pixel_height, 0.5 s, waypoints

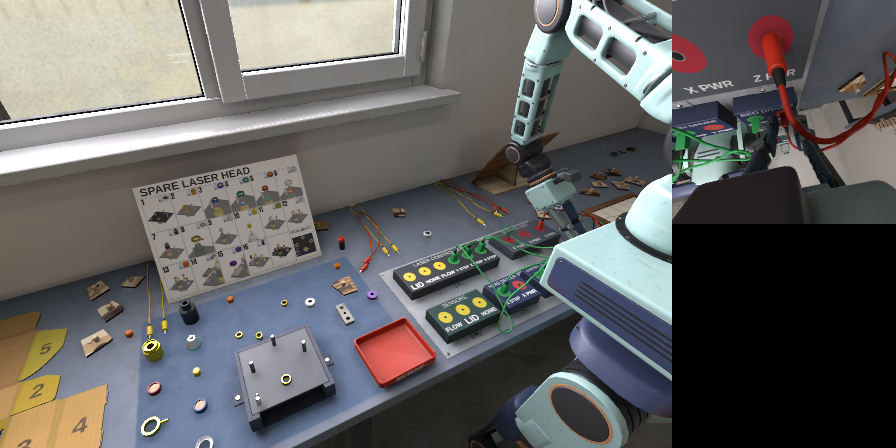R 595 535 648, 43 66 -62, 83 -2 56, 23. Base. Camera 587, -2 57 82, 100 4 0

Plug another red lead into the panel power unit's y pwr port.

R579237064501500496501 B500500500
